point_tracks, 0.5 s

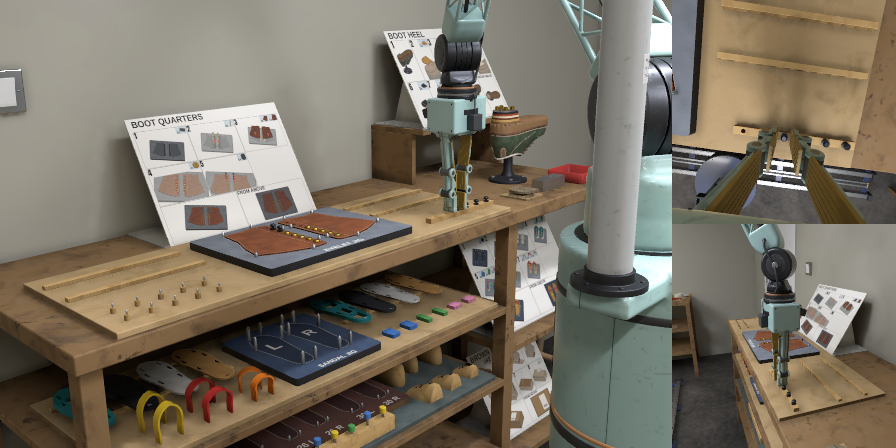R 279 -55 1839, 2 97 25, 72 -19 67, 25. Camera 477, -2 -97 -26
0: (455.1, 148.5, 1.808)
1: (448.3, 201.1, 1.824)
2: (460.1, 197.7, 1.854)

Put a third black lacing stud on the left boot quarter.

0: (455.0, 148.6, 1.809)
1: (450.6, 200.5, 1.830)
2: (457.7, 198.5, 1.848)
